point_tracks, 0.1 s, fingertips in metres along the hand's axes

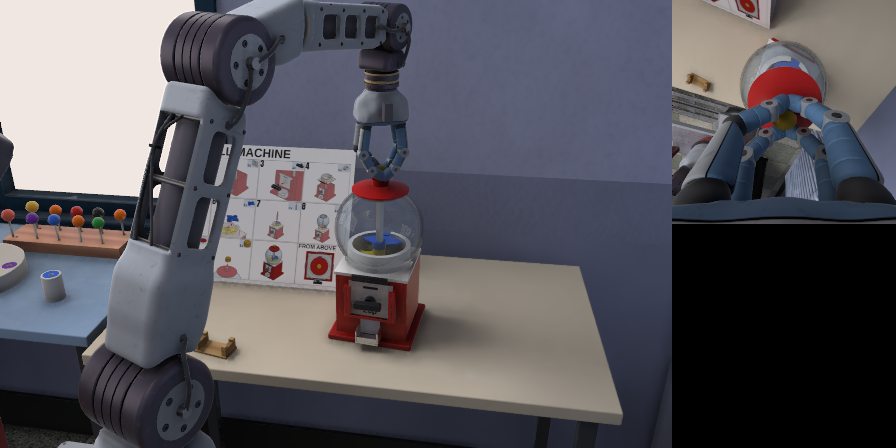R 79 -96 1200, 1 91 41, 98 -8 16, 0, tips 20 1 143, 18 8 147, -18 4 145, -18 -2 144. Base. Camera 728, -1 -91 -41
0: (380.3, 103.7, 1.151)
1: (373.8, 169.9, 1.198)
2: (384.6, 169.2, 1.202)
3 thumb: (0.020, 0.001, 0.143)
4 index: (0.018, 0.008, 0.147)
5 middle: (-0.018, 0.004, 0.145)
6 ring: (-0.018, -0.002, 0.144)
base: (0.000, 0.000, 0.000)

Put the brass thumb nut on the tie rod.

0: (380.6, 104.1, 1.152)
1: (374.0, 169.4, 1.204)
2: (384.8, 170.4, 1.198)
3 thumb: (0.019, 0.025, 0.124)
4 index: (0.018, -0.035, 0.112)
5 middle: (-0.018, -0.035, 0.113)
6 ring: (-0.018, 0.035, 0.114)
